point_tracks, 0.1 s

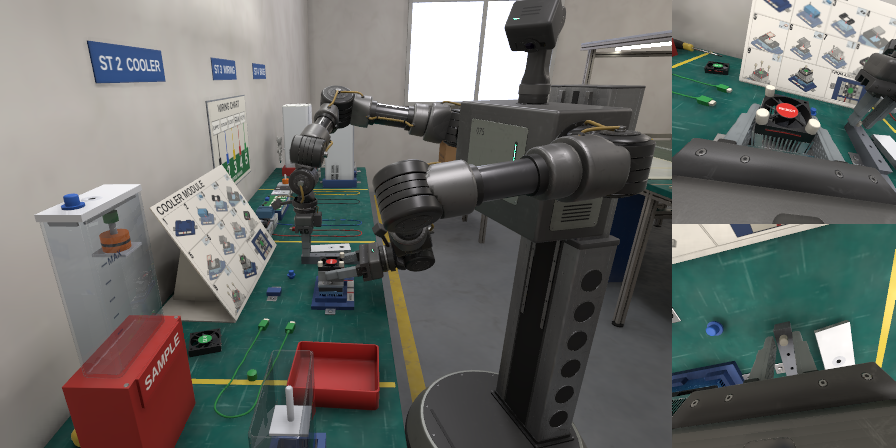R -84 75 1141, 1 94 35, 4 -35 94, 24. L -10 107 964, -97 20 11, 4 -35 94, 65. Base. Camera 506, -1 -94 -35
0: (304.2, 209.6, 1.099)
1: (304.9, 252.4, 1.121)
2: (306.6, 246.1, 1.162)
10: (379.4, 257.9, 0.950)
11: (331.5, 259.4, 1.004)
12: (329.8, 275.4, 0.924)
base: (0.000, 0.000, 0.000)

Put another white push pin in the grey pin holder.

0: (304.0, 200.9, 1.091)
1: (304.6, 244.2, 1.112)
2: (306.3, 238.1, 1.153)
10: (379.3, 257.8, 0.950)
11: (331.4, 260.4, 0.999)
12: (329.8, 274.4, 0.928)
